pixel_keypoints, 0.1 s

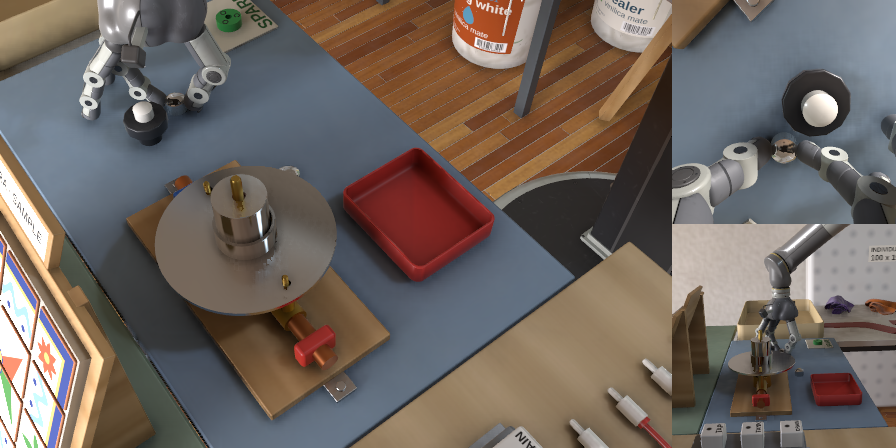R -194 -156 924, 0 59 80, -99 -8 7, 21, tips 0 -23 176, 30 95 176, 0 21 178, -30 94 177. Camera 1515, 0 -59 -80

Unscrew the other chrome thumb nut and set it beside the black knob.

R318179496356304496319299497t500498500i500501499m500502500r500500500
